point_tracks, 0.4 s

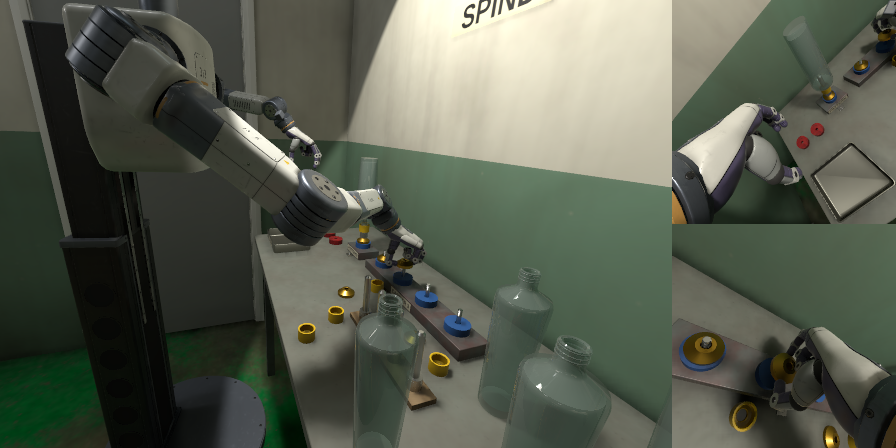R 195 122 869, -2 95 31, 99 -2 14, 26, tips 16 19 107, 16 75 107, 6 45 63, -10 42 56, -22 42 51. L -121 -225 1149, -4 95 30, -99 0 -15, 70, tips 15 -4 124, 23 -89 125, 7 -90 125, -10 -40 66, -21 -39 59. Base. Camera 1166, 4 -95 -30
0: (407.3, 225.9, 0.831)
1: (395.5, 265.9, 0.866)
2: (410.8, 265.2, 0.872)
3: (0.016, 0.019, 0.107)
4: (0.016, 0.075, 0.107)
5: (0.006, 0.045, 0.063)
6: (-0.010, 0.042, 0.056)
7: (-0.022, 0.042, 0.051)
10: (303.3, 130.4, 1.113)
11: (290.9, 163.2, 1.142)
12: (314.9, 163.8, 1.155)
13: (0.015, -0.004, 0.124)
14: (0.023, -0.089, 0.125)
15: (0.007, -0.090, 0.125)
16: (-0.010, -0.040, 0.066)
17: (-0.021, -0.039, 0.059)
base: (0.000, 0.000, 0.000)

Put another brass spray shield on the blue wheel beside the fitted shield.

0: (406.1, 234.4, 0.839)
1: (397.0, 273.7, 0.874)
2: (407.1, 273.2, 0.879)
3: (0.017, 0.034, 0.102)
4: (0.018, 0.062, 0.103)
5: (0.006, 0.044, 0.063)
6: (-0.011, 0.042, 0.056)
10: (303.2, 130.3, 1.113)
11: (290.8, 163.2, 1.142)
12: (314.8, 163.8, 1.156)
13: (0.015, -0.004, 0.125)
15: (0.007, -0.090, 0.126)
